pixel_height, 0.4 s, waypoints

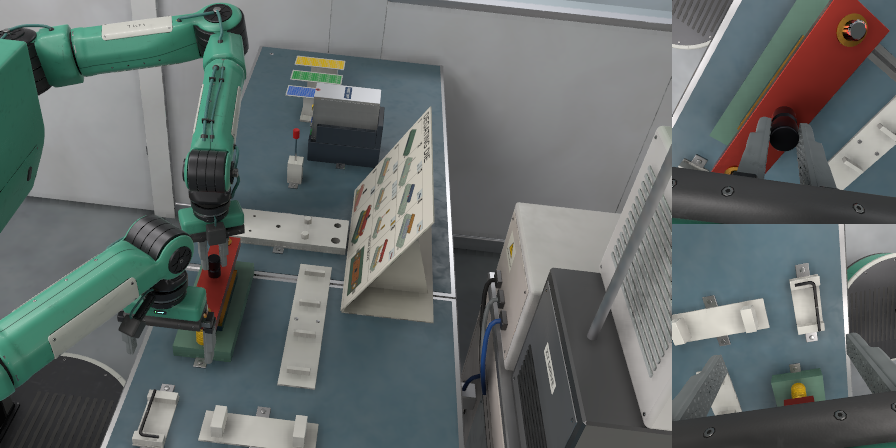R -192 860 721, 0 100 -1, -100 0 9, 110. L -165 929 1000, 1 100 0, 94 -1 35, 24. Base. Camera 1070, 5 63 77, 100 -7 0

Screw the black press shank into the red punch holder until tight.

R169348210 L213260141500500500515 B500500500
